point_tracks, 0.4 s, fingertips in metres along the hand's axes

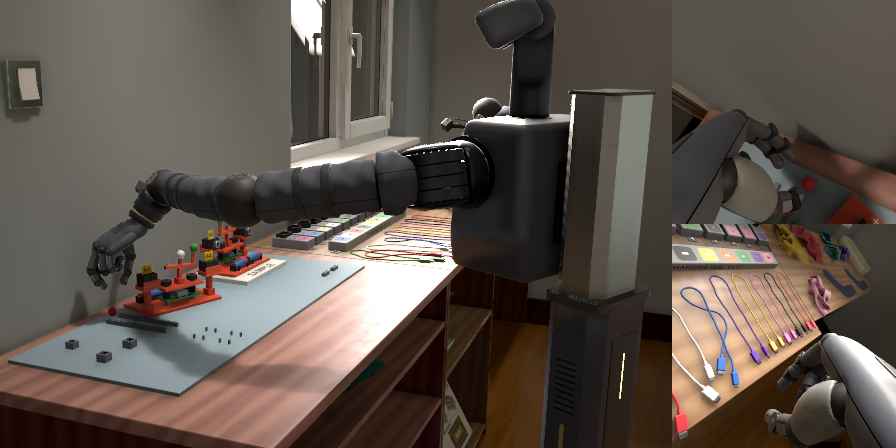R 373 -116 2199, 7 97 23, -9 -22 97, 13, tips 15 27 124, 15 66 126, 7 44 74, -10 40 66, -22 39 60. L -458 115 1663, -7 95 30, 87 -9 48, 26, tips 15 -26 124, 24 -67 126, 7 -67 125, -10 -40 66, -22 -39 60. Base. Camera 551, 2 -98 -21
0: (470.9, 136.2, 2.171)
1: (473.9, 181.2, 2.183)
2: (470.8, 179.1, 2.215)
3 thumb: (0.015, 0.027, 0.124)
4 index: (0.015, 0.066, 0.126)
5 middle: (0.007, 0.044, 0.074)
6 ring: (-0.010, 0.040, 0.066)
7 little: (-0.022, 0.039, 0.060)
10: (111.1, 223.5, 1.628)
11: (123.3, 277.7, 1.675)
12: (100.6, 280.5, 1.652)
13 thumb: (0.015, -0.026, 0.124)
14 index: (0.024, -0.067, 0.126)
15 middle: (0.007, -0.067, 0.125)
16 ring: (-0.010, -0.040, 0.066)
17 little: (-0.022, -0.039, 0.060)
base: (0.000, 0.000, 0.000)

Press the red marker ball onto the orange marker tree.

0: (470.9, 136.2, 2.171)
1: (473.8, 181.1, 2.183)
2: (470.8, 179.1, 2.214)
5 middle: (0.006, 0.044, 0.074)
7 little: (-0.021, 0.039, 0.060)
10: (110.3, 242.4, 1.635)
11: (122.1, 295.7, 1.682)
12: (99.9, 298.9, 1.659)
13 thumb: (0.015, -0.027, 0.124)
15 middle: (0.006, -0.067, 0.125)
